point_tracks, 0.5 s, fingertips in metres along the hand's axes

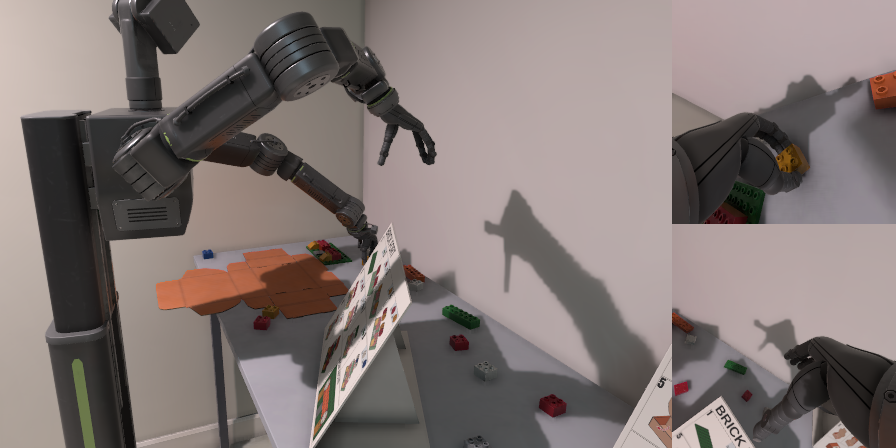R 141 -132 1060, 0 96 27, 97 -7 25, 81, tips 13 -10 103, 18 89 104, 3 90 105, -11 90 102, -24 88 86. L 104 111 1633, 1 96 27, -51 24 -82, 29, tips 13 -17 104, 20 -59 105, 6 -59 105, -9 -34 56, -18 -32 50. Base. Camera 570, 0 -96 -27
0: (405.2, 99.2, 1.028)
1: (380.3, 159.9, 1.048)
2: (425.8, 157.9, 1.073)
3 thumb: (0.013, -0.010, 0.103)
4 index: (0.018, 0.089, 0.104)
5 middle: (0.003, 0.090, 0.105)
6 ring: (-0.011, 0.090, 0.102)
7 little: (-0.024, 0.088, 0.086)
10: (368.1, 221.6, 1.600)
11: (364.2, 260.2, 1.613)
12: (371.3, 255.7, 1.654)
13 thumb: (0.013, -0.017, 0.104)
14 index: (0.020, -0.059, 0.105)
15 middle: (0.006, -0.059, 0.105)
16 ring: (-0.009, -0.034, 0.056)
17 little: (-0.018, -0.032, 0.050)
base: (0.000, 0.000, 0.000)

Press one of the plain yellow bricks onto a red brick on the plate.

0: (405.5, 99.3, 1.028)
1: (380.5, 160.0, 1.048)
2: (426.0, 158.0, 1.073)
10: (368.2, 212.7, 1.593)
11: (365.2, 250.8, 1.613)
12: (370.2, 247.9, 1.639)
13 thumb: (0.014, -0.032, 0.101)
14 index: (0.019, -0.052, 0.103)
15 middle: (0.005, -0.052, 0.103)
16 ring: (-0.009, -0.033, 0.052)
17 little: (-0.017, -0.033, 0.047)
